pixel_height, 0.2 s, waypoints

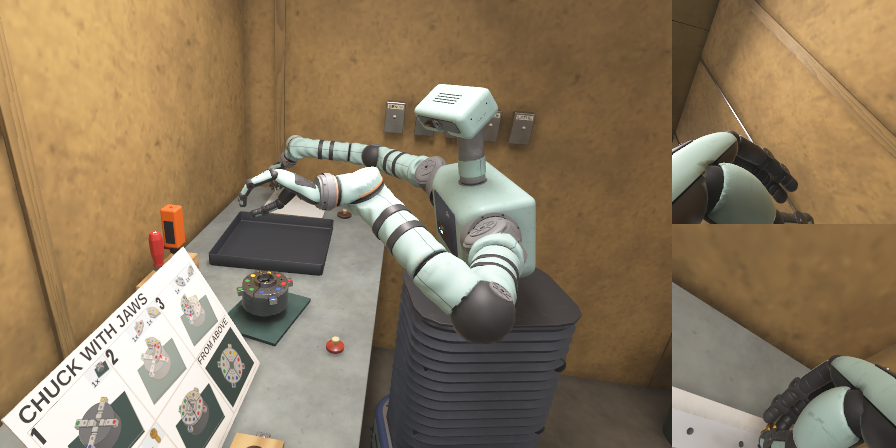R -205 602 1647, 0 100 0, -84 0 54, 4, tips 12 29 104, 19 46 106, 5 45 105. L -129 293 702, -80 58 -17, 52 81 28, 20, tips 13 -23 105, 17 -56 105, 3 -55 105. Base. Camera 678, 2 41 91, 100 -6 0

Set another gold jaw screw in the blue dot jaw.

R274187080500497500499t500501500i500500500m500500500 L250205385500500500501t500500500 B500500500
